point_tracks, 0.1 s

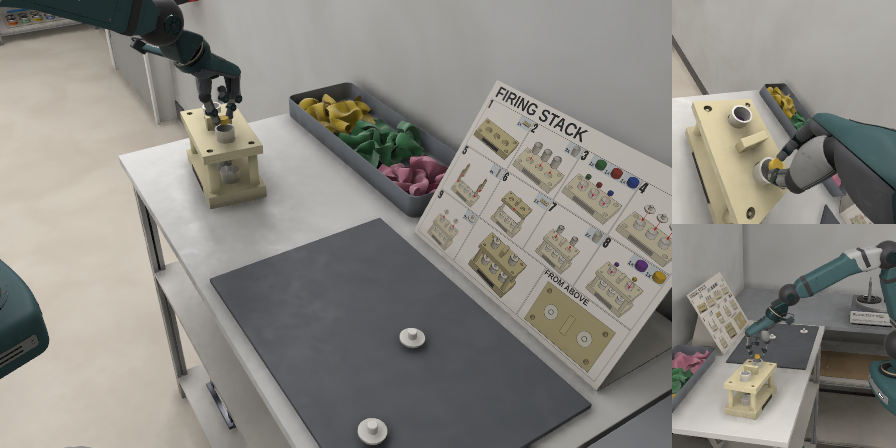R -210 -203 1170, 0 81 59, 66 -44 61, 7, tips 15 31 125, 16 61 126, 6 45 65. Base. Camera 688, 0 -81 -59
0: (214.9, 51.3, 1.099)
1: (216.6, 116.3, 1.162)
2: (227.9, 111.4, 1.178)
3: (0.015, 0.031, 0.125)
4: (0.016, 0.061, 0.126)
5: (0.006, 0.045, 0.065)
base: (0.000, 0.000, 0.000)

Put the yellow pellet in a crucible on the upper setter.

0: (215.3, 52.7, 1.101)
1: (218.4, 116.8, 1.165)
2: (226.7, 113.2, 1.178)
3: (0.016, 0.038, 0.123)
4: (0.016, 0.055, 0.123)
